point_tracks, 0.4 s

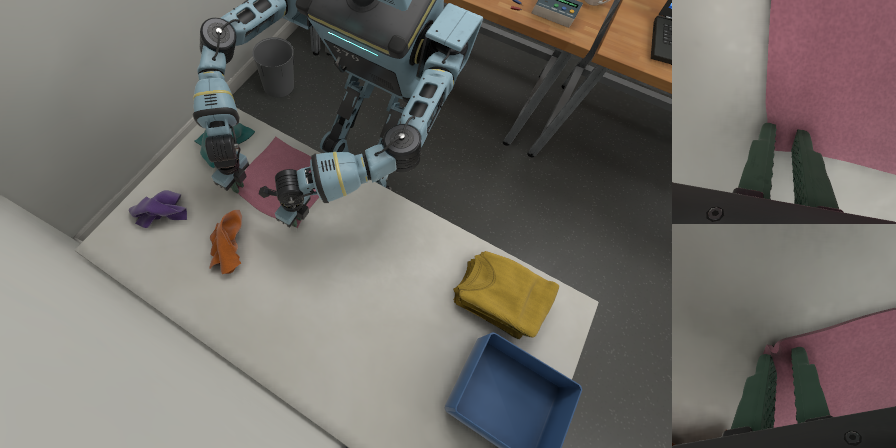R -318 -121 1241, -1 42 91, 52 -77 36, 15. L -124 -12 1193, -1 41 91, 53 -77 35, 15. Base. Camera 1898, 1 -41 -91
0: (228.0, 165.1, 1.132)
1: (233.5, 189.6, 1.234)
2: (240.1, 181.8, 1.247)
10: (291.4, 201.3, 1.084)
11: (298.2, 214.8, 1.199)
12: (291.8, 223.5, 1.187)
base: (0.000, 0.000, 0.000)

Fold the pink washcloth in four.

0: (229.5, 164.1, 1.137)
1: (235.8, 187.7, 1.242)
2: (241.0, 181.5, 1.251)
10: (292.5, 200.4, 1.089)
11: (298.6, 214.8, 1.204)
12: (293.9, 221.4, 1.194)
